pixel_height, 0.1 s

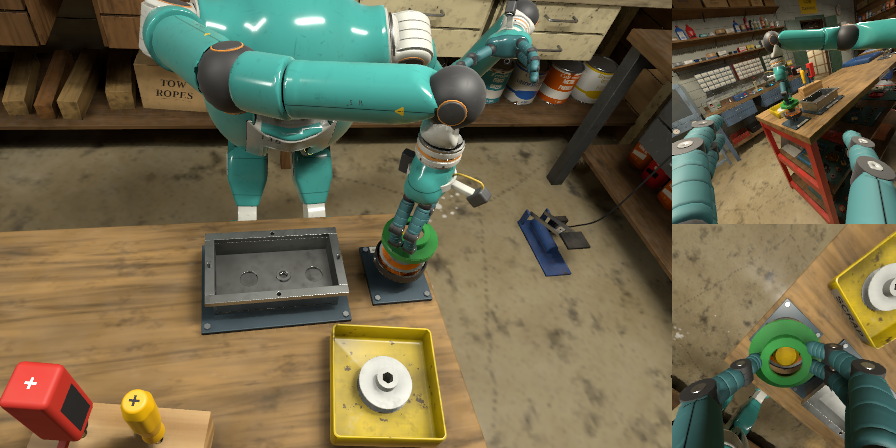R 192 540 457, 6 100 -4, -55 0 -83, 46, tips 0 -31 145, 12 31 146, -12 33 146. L 372 468 815, -44 7 -89, -82 37 43, 126, tips 0 75 145, 12 -74 147, -12 -74 147. Base. Camera 665, 10 76 64, 99 -13 0

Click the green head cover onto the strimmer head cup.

R412231118500500500485t500536484i500471490m500469490 L494070198 B500500500
